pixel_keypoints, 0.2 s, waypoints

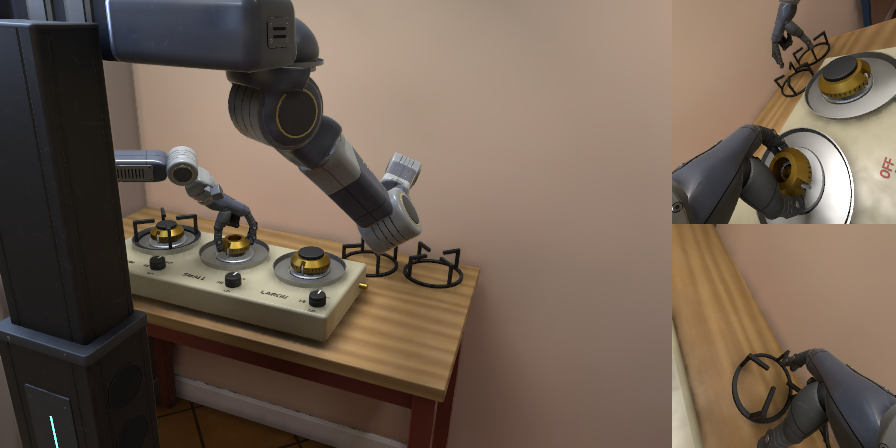R 104 31 1356, -3 93 37, -22 -37 90, 96, tips 16 -13 123, 24 106 124, 6 106 125, -10 40 66, -22 39 60. L -245 45 1280, -3 93 37, -77 21 -60, 65, tips 15 -5 124, 24 -85 125, 6 -85 125, -10 -43 56, -22 -42 51. Base. Camera 637, 3 -93 -37

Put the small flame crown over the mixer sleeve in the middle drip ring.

R542451500t500500500i500500500m500500500r500500500l500500500 L397460501387533505411524498t501478499i499511500m500510499r500501500l501500500 B500500500
